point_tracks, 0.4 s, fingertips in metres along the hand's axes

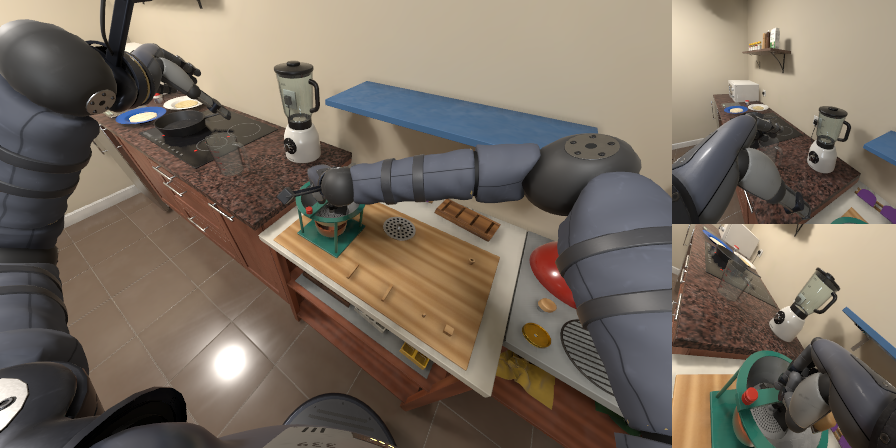R -54 -79 626, -10 41 91, -28 -89 37, 0, tips 21 44 80, 18 46 124, 6 44 74, -10 40 66, -22 39 60. L -233 -239 407, 40 -5 92, 62 75 -23, 96, tips 15 12 123, 21 -106 124, 4 -106 125, -13 -107 122, -28 -104 102. Base. Camera 1482, 0 -68 -73
0: (316.9, 167.5, 0.517)
1: (316.7, 197.7, 0.622)
2: (315.0, 191.6, 0.630)
3 thumb: (0.021, 0.044, 0.080)
4 index: (0.018, 0.046, 0.124)
5 middle: (0.006, 0.044, 0.074)
6 ring: (-0.010, 0.040, 0.066)
7 little: (-0.022, 0.039, 0.060)
10: (123.1, 47.3, 0.297)
11: (222.9, 111.8, 0.393)
12: (191.7, 72.7, 0.420)
13 thumb: (0.015, 0.012, 0.123)
14 index: (0.021, -0.106, 0.124)
15 middle: (0.004, -0.106, 0.125)
16 ring: (-0.013, -0.107, 0.122)
17 little: (-0.028, -0.104, 0.102)
base: (0.000, 0.000, 0.000)

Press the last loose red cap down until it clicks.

0: (339.0, 143.0, 0.558)
1: (336.0, 175.2, 0.664)
2: (334.6, 169.7, 0.671)
4 index: (0.017, 0.049, 0.124)
7 little: (-0.022, 0.038, 0.060)
10: (122.2, 46.9, 0.295)
11: (222.6, 111.7, 0.392)
12: (191.3, 72.3, 0.418)
base: (0.000, 0.000, 0.001)
